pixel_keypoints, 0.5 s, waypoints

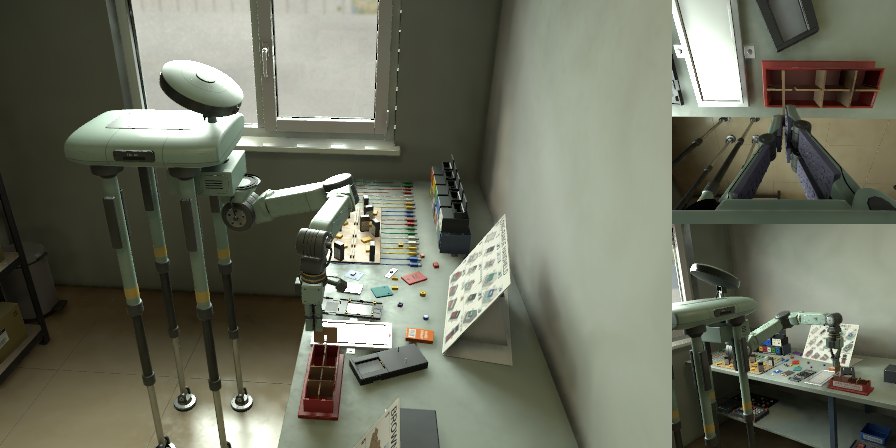R -57 265 1440, -1 89 46, -8 46 -89, 2. Base. Camera 1809, 0 -89 -46

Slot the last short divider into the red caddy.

R476602492477657489476661494 B500500500
